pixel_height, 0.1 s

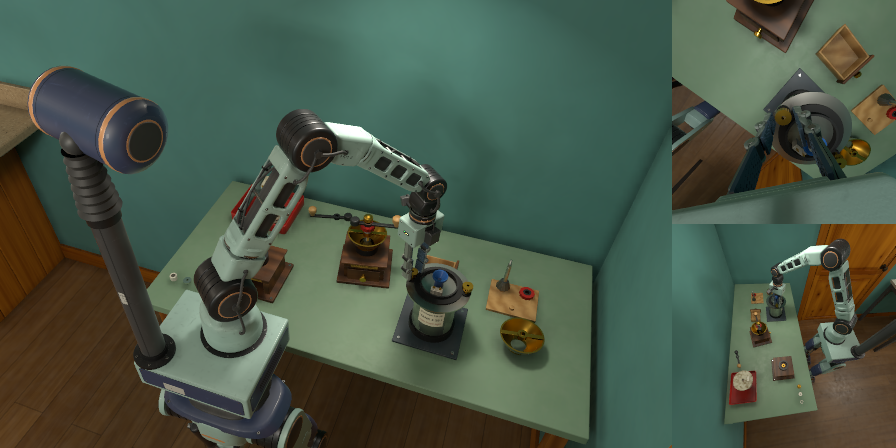R 207 1060 971, -1 100 0, 79 1 61, 34. Base. Camera 1274, 0 68 73, 100 -1 0

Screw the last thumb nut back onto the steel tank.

R412267214500445500500 B500500500
